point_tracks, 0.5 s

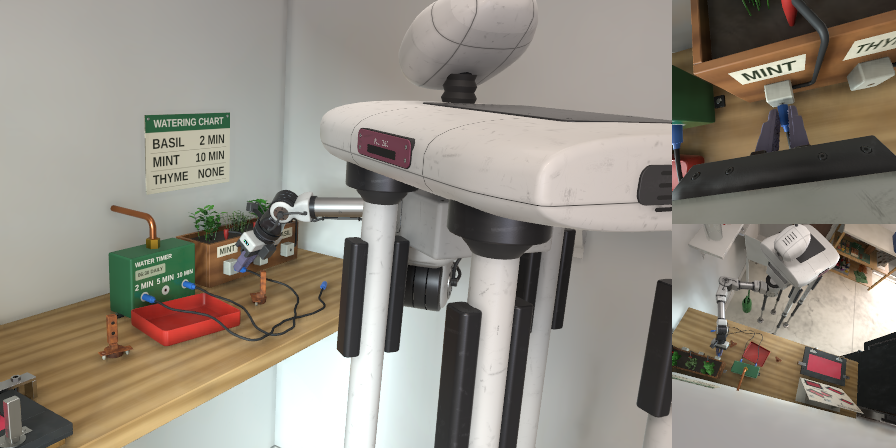R -245 107 1639, -54 67 51, 56 -16 81, 13. Base. Camera 554, 5 -97 -23
0: (263.0, 233.8, 1.578)
1: (236.2, 265.7, 1.625)
2: (244.9, 262.9, 1.652)
base: (0.000, 0.000, 0.000)

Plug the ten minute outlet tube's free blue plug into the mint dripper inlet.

0: (262.1, 233.7, 1.580)
1: (236.7, 264.6, 1.633)
2: (242.0, 262.9, 1.650)
base: (0.000, 0.000, 0.001)
